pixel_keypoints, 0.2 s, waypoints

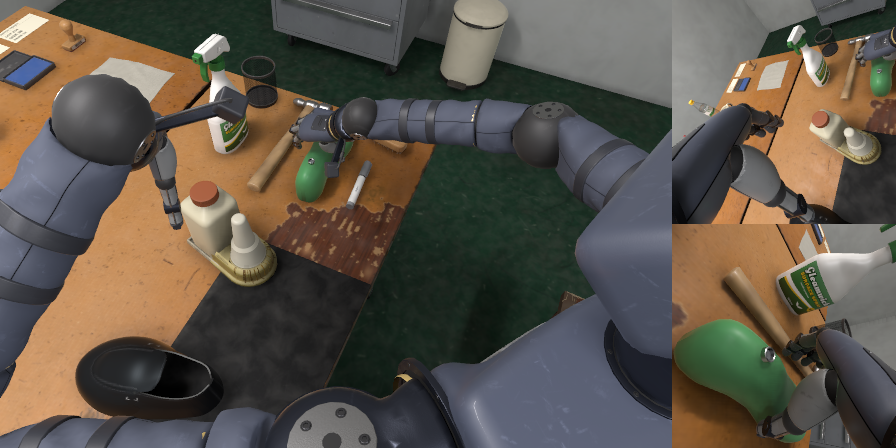R -35 -162 1065, 10 25 96, -91 -36 19, 86, tips 15 -3 124, 21 97 126, 4 99 125, -12 98 122, -28 98 106. L -209 -51 597, -3 58 81, 36 77 -53, 96, tips 15 12 123, 21 -106 124, 4 -106 125, -13 -107 122, -28 -104 102. Camera 830, 3 -58 -81

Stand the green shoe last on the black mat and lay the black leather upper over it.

R475366521503412520464389518t500505501i500498500m500498500r500500500l500500500 L301325499
